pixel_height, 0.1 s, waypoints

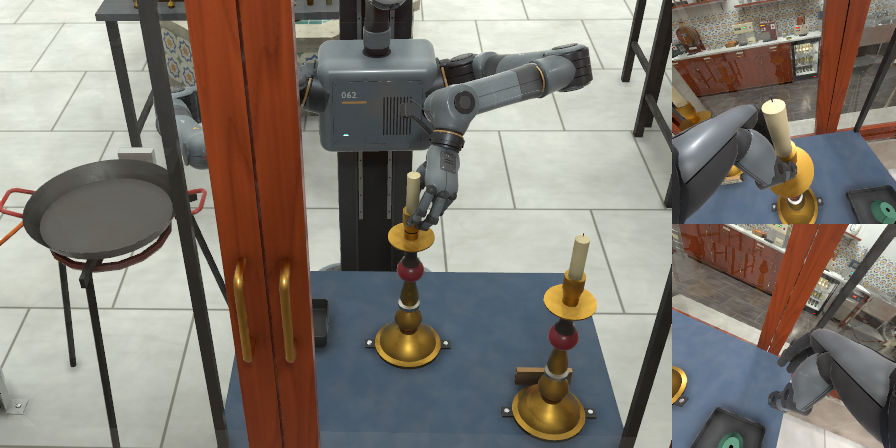R -162 1048 1239, 25 97 -4, -10 -1 -99, 40, tips 17 18 124, 26 75 125, 6 75 125, -13 41 67. L 119 962 1259, -46 89 -8, -18 -1 98, 27, tips 17 -26 123, 26 -70 124, 6 -70 124, -13 -41 59. Base. Camera 1314, -2 61 79, 100 3 0

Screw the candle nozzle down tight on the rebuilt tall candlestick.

R265258265500501500500t500499500i500501500m500501500r500500499 L411214352499545501486t504470488i499517495m500518493r500500500 B500500499
